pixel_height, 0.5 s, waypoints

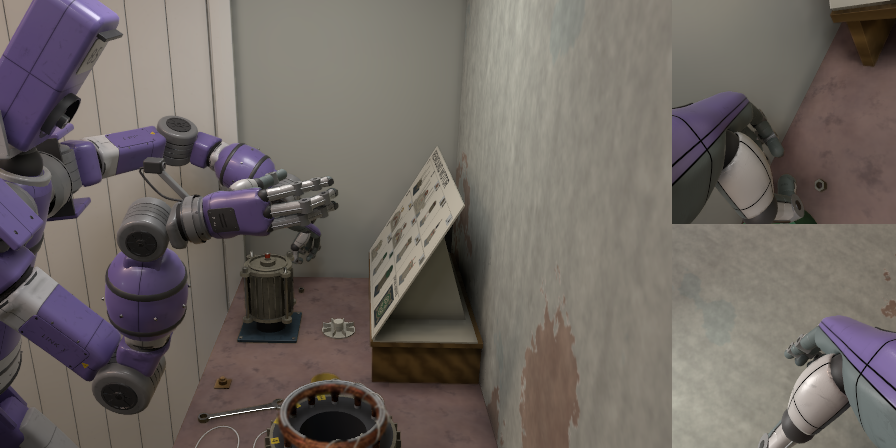R -49 258 861, 79 -17 59, 58 -10 -81, 96, tips 15 -12 123, 21 106 124, 4 106 125, -13 107 122. L -87 672 1516, -19 98 -7, -54 -16 -83, 12, tips 18 -28 106, 18 -66 108, 6 -43 74, -10 -40 66. Base. Camera 747, 0 35 94, 100 0 0

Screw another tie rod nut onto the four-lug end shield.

R300180489500500500500t500500500 L299291000500502500501t500500501m500500500r500500500 B500500500
